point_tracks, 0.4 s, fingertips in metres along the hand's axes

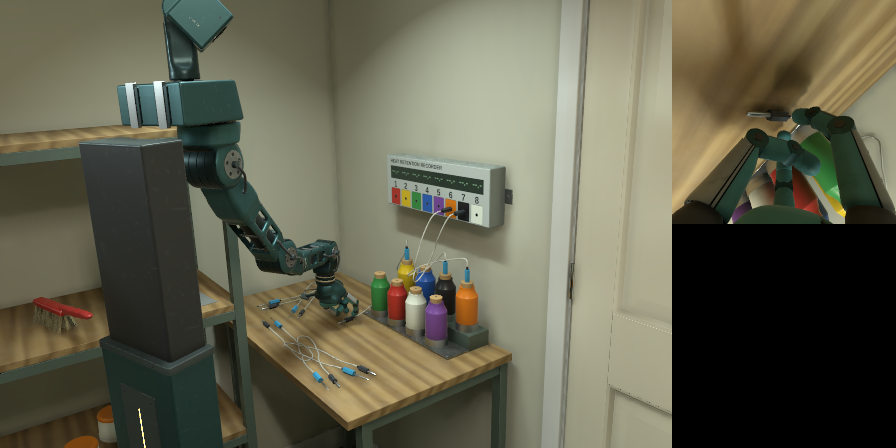R 37 286 1810, 47 66 58, 57 -73 37, 29, tips 0 29 106, 17 10 153, -17 10 152. Base. Camera 755, -5 -97 -25
0: (328.4, 290.2, 1.740)
1: (342.1, 318.8, 1.800)
2: (350.8, 306.5, 1.819)
3 thumb: (0.000, 0.029, 0.106)
4 index: (0.017, 0.010, 0.153)
5 middle: (-0.017, 0.010, 0.152)
base: (0.000, 0.000, 0.000)

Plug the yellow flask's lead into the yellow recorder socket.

0: (327.7, 295.3, 1.741)
1: (341.4, 323.7, 1.801)
2: (350.1, 311.4, 1.820)
3 thumb: (0.000, 0.029, 0.107)
